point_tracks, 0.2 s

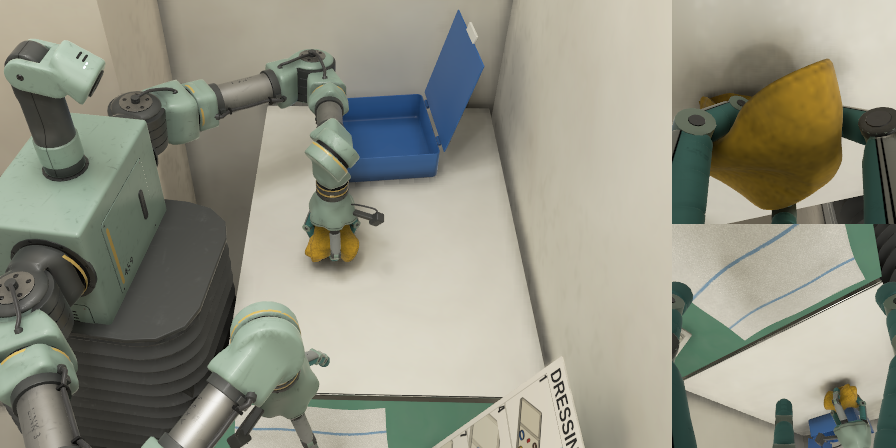R -63 259 1002, 6 52 85, -45 -74 49, 142, tips 0 -82 147, 71 41 146, -71 41 147. L -6 47 1400, 0 71 71, 10 70 -71, 23, tips 0 20 143, 16 -9 142, -18 -10 143. Base. Camera 1049, 0 -71 -70
0: (279.1, 377.6, 0.900)
1: (315.4, 458.3, 0.962)
2: (266.8, 358.3, 1.042)
3: (0.000, -0.082, 0.147)
4: (0.071, 0.041, 0.146)
5: (-0.071, 0.041, 0.147)
10: (331.5, 202.6, 1.315)
11: (333.1, 255.0, 1.385)
12: (330.9, 239.1, 1.415)
13: (0.000, 0.020, 0.143)
14: (0.016, -0.009, 0.142)
15: (-0.018, -0.010, 0.143)
base: (0.000, 0.000, 0.000)

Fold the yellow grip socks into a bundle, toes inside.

0: (279.3, 377.6, 0.901)
1: (315.6, 458.3, 0.963)
2: (267.0, 358.3, 1.042)
4: (0.071, 0.041, 0.147)
10: (336.2, 176.2, 1.298)
11: (337.6, 231.3, 1.366)
12: (335.1, 214.3, 1.400)
13: (0.000, 0.021, 0.145)
14: (0.019, -0.011, 0.145)
15: (-0.019, -0.011, 0.145)
